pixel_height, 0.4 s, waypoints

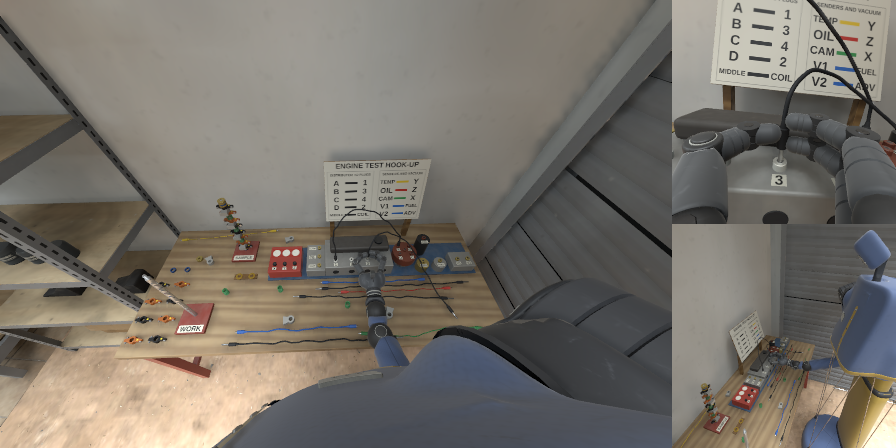R 147 857 577, -2 -4 100, 100 -4 2, 4, tips 0 -15 157, 15 11 160, -15 13 160. Base. Camera 988, 0 75 66, 100 0 0

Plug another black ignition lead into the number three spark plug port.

R367254113500500500496t500514492i500487493m500486493 B500500500
